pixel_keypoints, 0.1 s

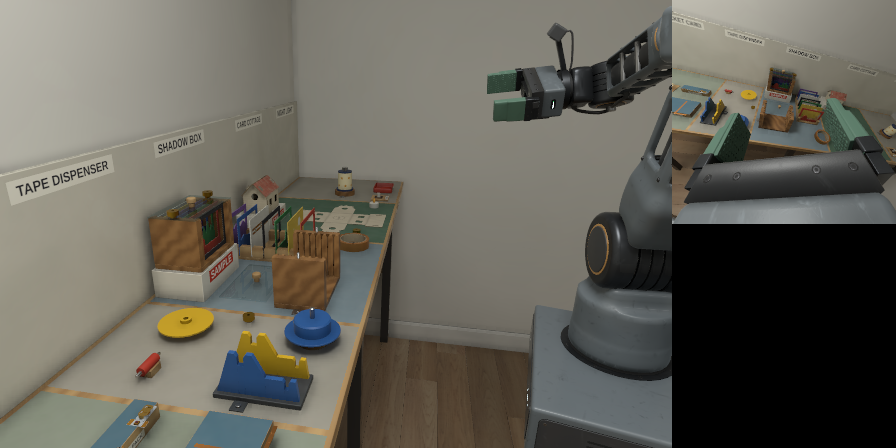R 297 -235 836, -97 5 22, 13 -68 72, 94. Base. Camera 1361, 0 -94 -33

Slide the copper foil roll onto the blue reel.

R730298500664332499656288500 B546499481
